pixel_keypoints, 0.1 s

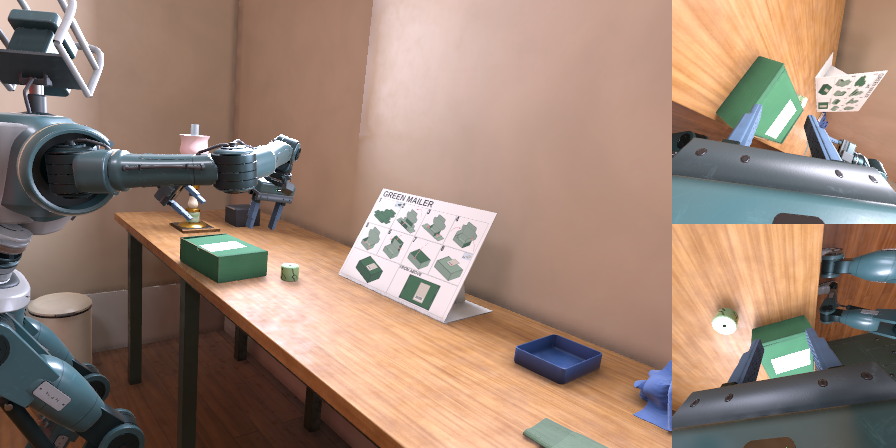R -196 0 1330, -34 90 27, -72 -6 -69, 60. L -442 -48 1579, 73 68 -2, 66 -71 -25, 60. Base. Camera 1226, 8 -98 -19

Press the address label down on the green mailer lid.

done
